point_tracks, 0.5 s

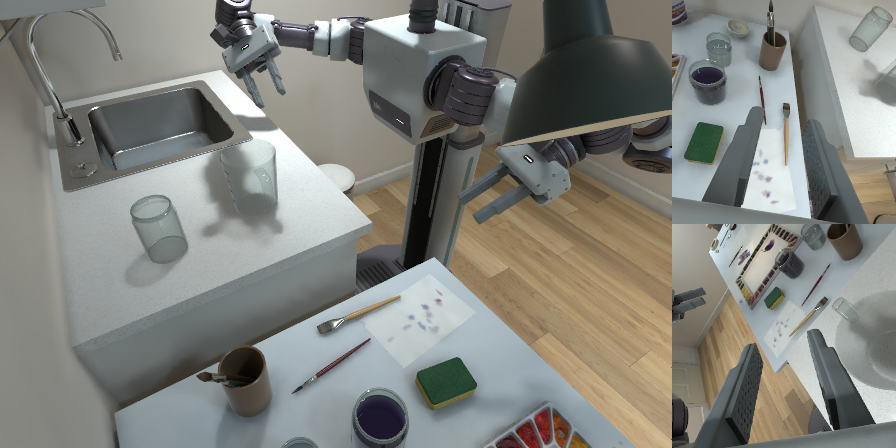R -130 -250 809, 38 90 -19, -86 42 28, 42. L 210 -22 645, -80 56 21, -31 -68 66, 36. Camera 1522, -1 -74 -67
0: (249.4, 48.9, 0.831)
1: (282.7, 90.2, 0.800)
2: (257.5, 105.9, 0.817)
10: (534.3, 164.4, 0.620)
11: (457.6, 197.8, 0.663)
12: (476.1, 220.9, 0.627)

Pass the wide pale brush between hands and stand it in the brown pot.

0: (248.6, 68.6, 0.794)
1: (280.9, 112.9, 0.758)
2: (262.1, 130.5, 0.797)
10: (473.4, 225.9, 0.663)
11: (406.0, 256.5, 0.703)
12: (422.1, 280.7, 0.665)
